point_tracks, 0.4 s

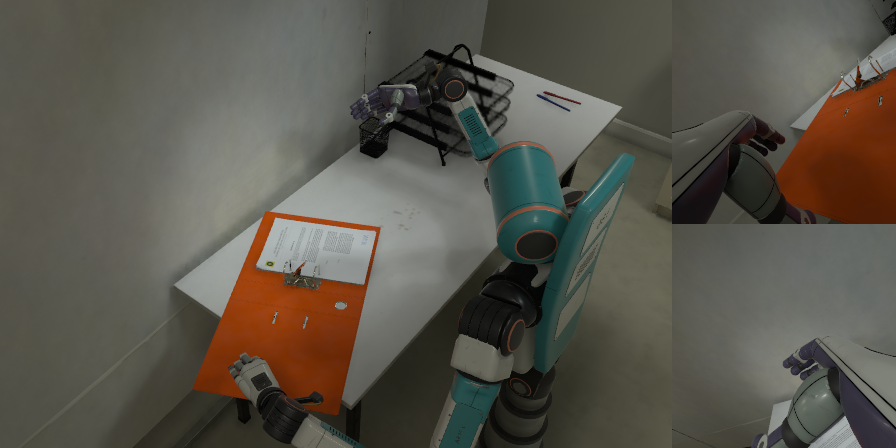R 81 -271 1783, -67 66 -33, -69 -40 60, 84, tips 15 -2 122, 21 97 121, 4 98 123, -12 98 120, -28 96 101. L -177 353 1625, -22 33 92, 45 87 -21, 85, tips 15 2 122, 21 -97 121, 4 -98 123, -12 -98 120, -28 -96 101. Camera 1434, 1 -74 -67
0: (399.1, 84.3, 1.824)
1: (383.3, 119.8, 1.752)
2: (352.9, 106.9, 1.815)
3: (0.015, -0.002, 0.122)
4: (0.021, 0.097, 0.121)
5: (0.004, 0.098, 0.123)
6: (-0.012, 0.098, 0.120)
7: (-0.028, 0.096, 0.101)
10: (263.5, 372.0, 1.515)
11: (266.4, 401.1, 1.614)
12: (246.4, 358.7, 1.636)
13: (0.015, 0.002, 0.122)
14: (0.021, -0.097, 0.121)
15: (0.004, -0.098, 0.123)
16: (-0.012, -0.098, 0.120)
17: (-0.028, -0.096, 0.101)

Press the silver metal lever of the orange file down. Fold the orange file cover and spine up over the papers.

0: (361.4, 100.6, 1.811)
1: (360.1, 148.5, 1.775)
2: (325.5, 136.5, 1.798)
3: (0.015, 0.003, 0.122)
4: (0.021, 0.093, 0.122)
5: (0.004, 0.091, 0.123)
6: (-0.012, 0.092, 0.120)
7: (-0.028, 0.095, 0.102)
10: (263.9, 373.8, 1.519)
11: (265.8, 400.6, 1.619)
12: (247.8, 362.5, 1.638)
13: (0.015, -0.003, 0.122)
14: (0.021, -0.093, 0.122)
15: (0.004, -0.091, 0.123)
16: (-0.012, -0.092, 0.120)
17: (-0.028, -0.095, 0.102)
